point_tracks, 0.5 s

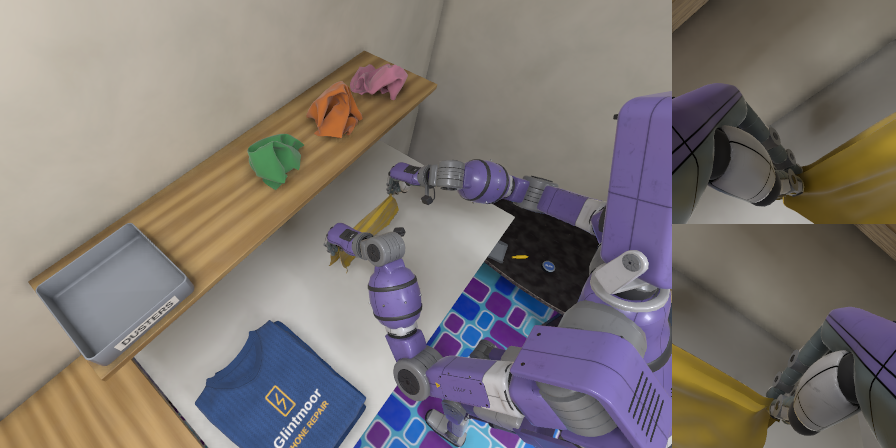R 176 -103 1105, -17 42 89, -74 -65 17, 0, tips 15 43 123, 22 53 126, 5 40 121, -12 47 122. L 10 63 997, -17 43 89, 74 65 -18, 0, tips 18 -41 125, 22 -52 126, 4 -49 124, -13 -47 122. Base. Camera 1826, 0 -56 -83
0: (404.9, 168.4, 0.998)
1: (394.2, 192.0, 1.104)
2: (389.2, 187.9, 1.107)
3: (0.015, 0.043, 0.123)
4: (0.022, 0.053, 0.126)
5: (0.005, 0.040, 0.121)
6: (-0.012, 0.047, 0.122)
10: (347.0, 227.5, 0.891)
11: (341.3, 247.8, 0.996)
12: (336.0, 243.2, 0.999)
13: (0.018, -0.041, 0.125)
14: (0.022, -0.052, 0.126)
15: (0.004, -0.049, 0.124)
16: (-0.013, -0.047, 0.122)
base: (0.000, 0.000, 0.000)

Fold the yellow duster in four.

0: (402.1, 166.2, 1.001)
1: (391.2, 189.5, 1.107)
2: (386.2, 185.3, 1.110)
3: (0.022, 0.080, 0.100)
4: (0.018, 0.024, 0.111)
5: (0.006, 0.035, 0.118)
6: (-0.012, 0.046, 0.122)
10: (344.0, 224.9, 0.893)
11: (338.1, 245.0, 0.998)
12: (332.9, 240.3, 1.001)
13: (0.022, -0.085, 0.098)
14: (0.017, -0.023, 0.110)
15: (0.005, -0.037, 0.118)
